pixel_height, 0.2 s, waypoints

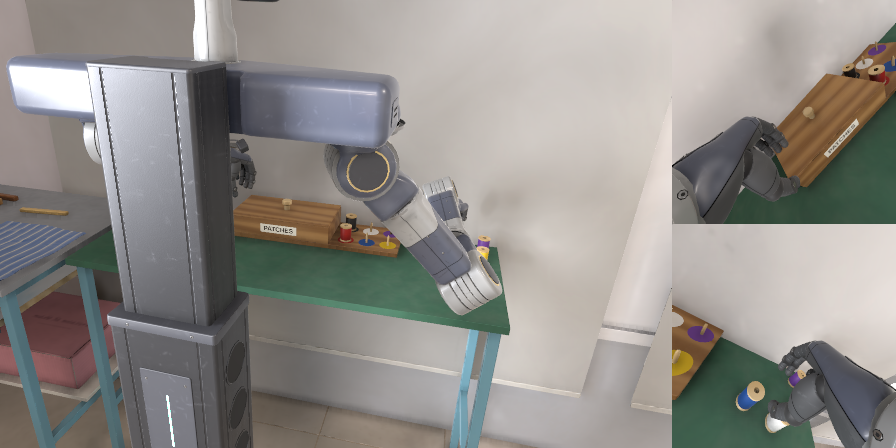R 312 535 1211, 13 95 28, 41 -31 86, 47, tips 15 16 124, 24 78 125, 6 77 125, -10 40 66, -21 39 59. L -248 469 1306, 3 99 10, -47 10 -88, 45, tips 15 -16 125, 20 -77 125, 4 -76 125, -12 -77 121, -27 -79 109. Base. Camera 631, 1 40 92, 100 -4 0

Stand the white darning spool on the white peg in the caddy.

R453234091500504500501t500500500i500500500m500500500r500500500l499500500 L241187163500500500499t500500500i500500500m500500500l500501500
